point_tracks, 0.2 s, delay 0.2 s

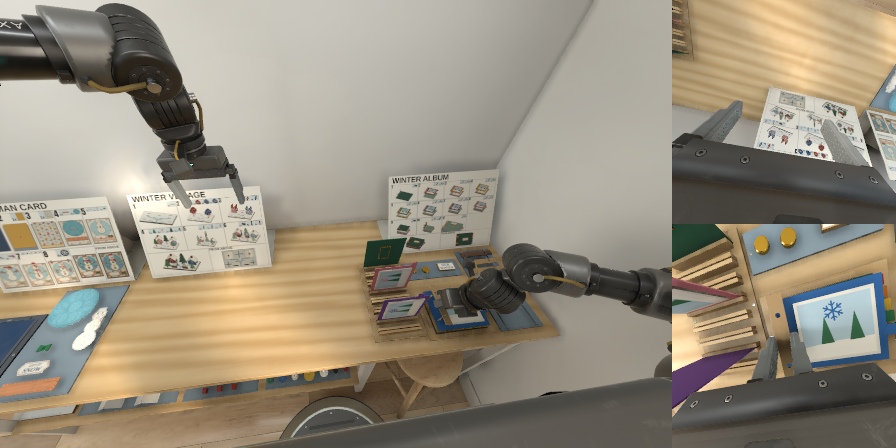R 314 234 663, -14 44 88, 99 1 15, 19. L -282 -55 518, 0 70 72, -99 9 -9, 110. Base. Camera 713, 0 -70 -72
0: (468.2, 295.9, 0.557)
1: (435.0, 302.5, 0.660)
2: (447.0, 301.9, 0.666)
10: (188.9, 151.0, 0.432)
11: (183.7, 201.4, 0.513)
12: (242.1, 196.8, 0.524)
base: (0.000, 0.000, 0.000)

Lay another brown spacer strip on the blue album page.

0: (465.0, 296.7, 0.557)
1: (435.2, 303.3, 0.662)
2: (441.4, 302.9, 0.665)
10: (188.9, 151.0, 0.431)
11: (183.6, 201.4, 0.512)
12: (242.1, 196.9, 0.523)
